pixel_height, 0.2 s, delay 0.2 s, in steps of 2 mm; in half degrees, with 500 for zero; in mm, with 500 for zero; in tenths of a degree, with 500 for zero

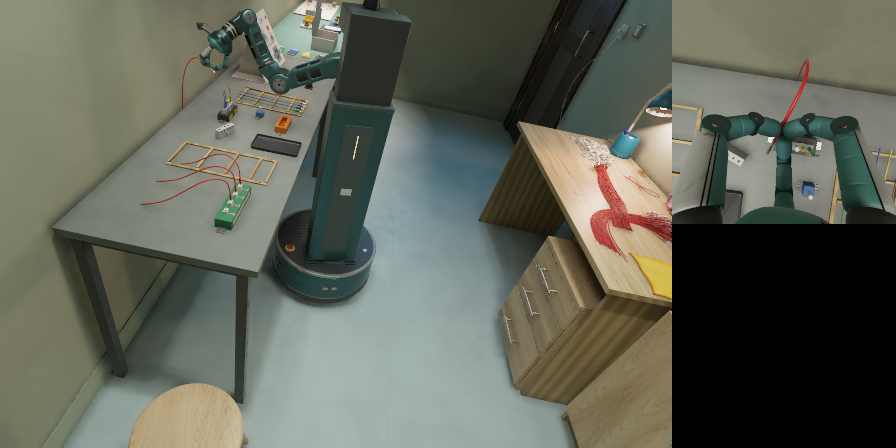R -422 606 1650, -48 88 -1, 42 24 87, 5, tips 0 -13 136, 7 4 136, -10 6 136. Base. Camera 1620, 10 62 78, 99 -16 0

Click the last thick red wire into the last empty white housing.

R206066507500500500495t500502499i496495495m502501499 B453497564
